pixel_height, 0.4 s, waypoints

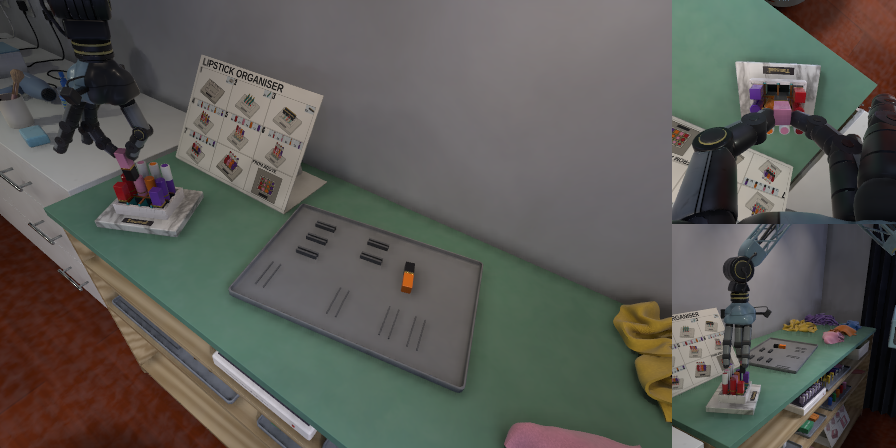R -417 396 667, -3 100 -6, -99 -2 11, 13, tips 0 -20 175, 30 108 170, 0 16 177, -30 95 176. Camera 581, 5 65 76, 100 -8 0

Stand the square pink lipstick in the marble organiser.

R119148182501499500488t500507497i500501499m500489496r500500500
